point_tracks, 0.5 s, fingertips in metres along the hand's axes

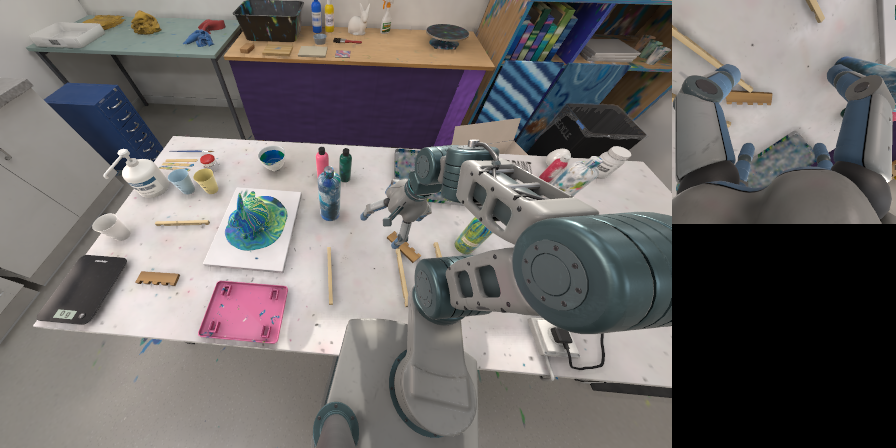R 163 -21 695, -12 34 93, -3 -94 34, 145, tips 0 -82 158, 82 0 158, 0 82 157, -82 0 157. Base. Head 17 56. Camera 776, 0 -56 -83
0: (408.3, 197.4, 0.583)
1: (394.8, 243.4, 0.667)
2: (388.3, 190.3, 0.723)
3 thumb: (0.000, -0.082, 0.158)
4 index: (0.082, 0.000, 0.158)
5 middle: (0.000, 0.082, 0.157)
6 ring: (-0.082, 0.000, 0.157)
base: (0.000, 0.000, 0.000)
head: (0.296, 0.978)

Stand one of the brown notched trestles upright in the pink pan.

0: (423.9, 213.0, 0.657)
1: (423.0, 250.2, 0.746)
2: (394.2, 206.6, 0.792)
3 thumb: (0.000, -0.083, 0.158)
